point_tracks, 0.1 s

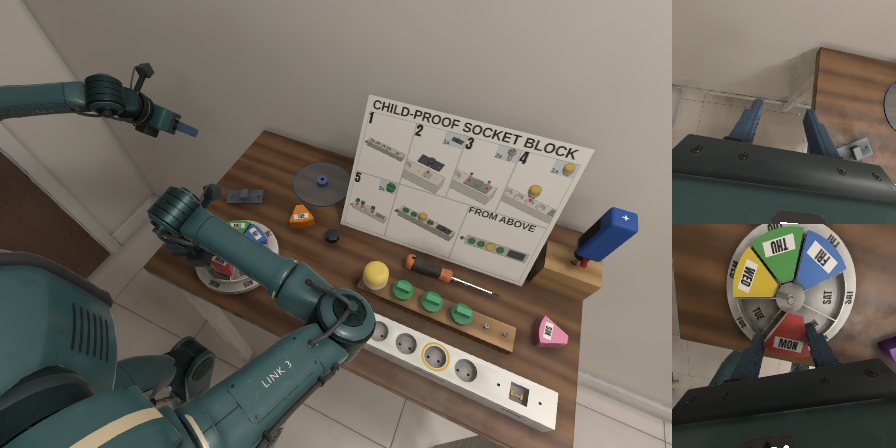R -242 71 720, 1 44 90, 100 -1 -1, 53. L -381 -240 867, 30 4 95, 88 39 -29, 54. Base. Camera 692, -1 -57 -82
0: (196.4, 233.9, 0.612)
1: (200.5, 257.7, 0.720)
2: (235.5, 257.3, 0.719)
10: (142.3, 110.1, 0.752)
11: (193.3, 131.4, 0.856)
12: (171.2, 122.4, 0.877)
base: (0.000, 0.000, 0.000)

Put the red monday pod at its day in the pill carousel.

0: (193.0, 237.2, 0.617)
1: (197.9, 260.3, 0.725)
2: (230.9, 259.9, 0.725)
10: (142.4, 110.1, 0.752)
11: (193.4, 131.4, 0.856)
12: (171.3, 122.4, 0.877)
